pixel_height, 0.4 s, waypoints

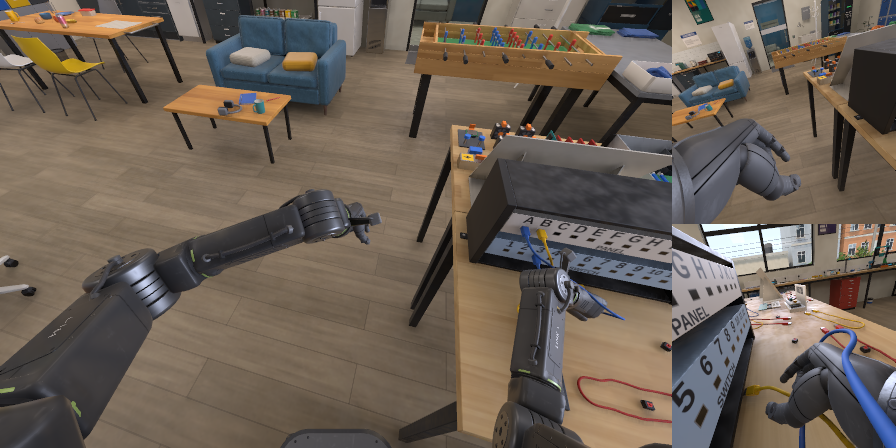R 592 596 304, 51 67 55, 73 0 -68, 17, tips 13 19 104, 12 61 105, 5 37 62, -8 34 55, -18 32 50. L 67 453 375, 44 90 -3, -6 0 -100, 11, tips 13 -23 104, 13 -56 105, 5 -37 62, -9 -34 55, -18 -33 49. Base. Head 0 48. Camera 652, 0 75 67, 100 0 0

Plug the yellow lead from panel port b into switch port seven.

R579293055500496500501i501499500m500501500r500500500l500500500 L365233198500500500501t500500500i500500500m500500500r500500500l500500499 B500500500
